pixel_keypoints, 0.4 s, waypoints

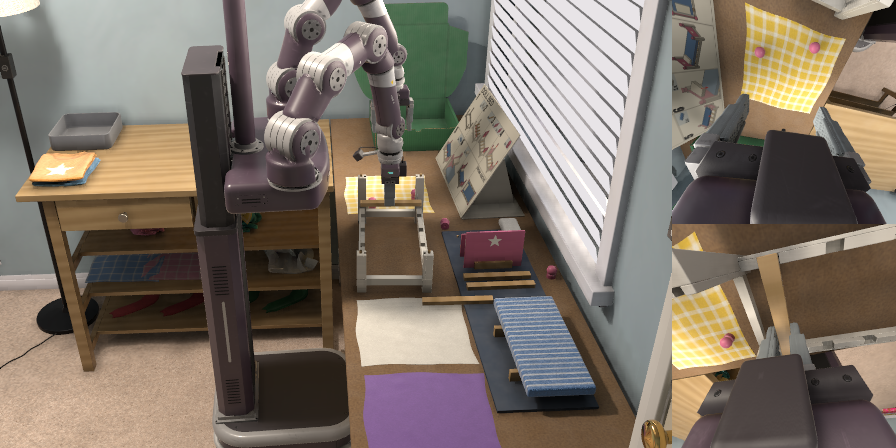R 151 -69 2128, 2 86 50, -3 50 -86, 19. L 166 -292 2257, 2 87 50, -100 6 -7, 94. Base. Camera 1876, -2 -86 -50

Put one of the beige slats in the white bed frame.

R552411503552465499552471506 L555297500535355500573352500 B500500500
